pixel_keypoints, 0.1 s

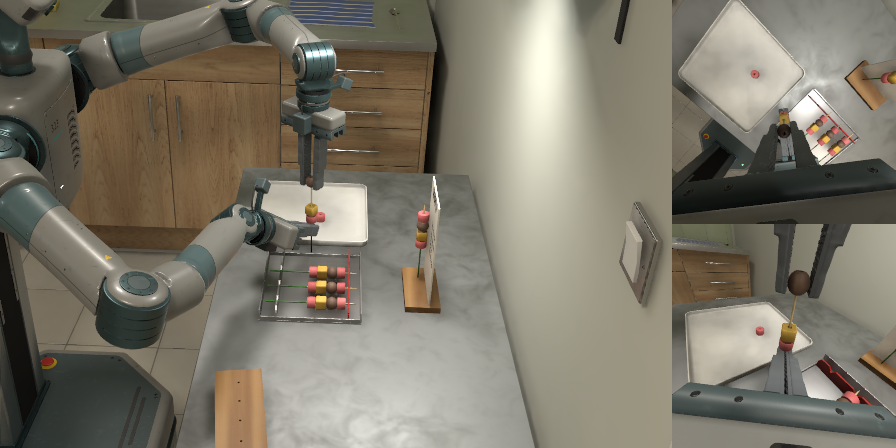R -54 12 1813, 54 2 84, 79 34 -52, 2. L -50 -90 1751, -4 86 51, 79 34 -52, 23. Base. Camera 1005, 3 -86 -51

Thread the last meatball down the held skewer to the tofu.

R441506500471506499477509501 L476355500485440498465428501 B500500500
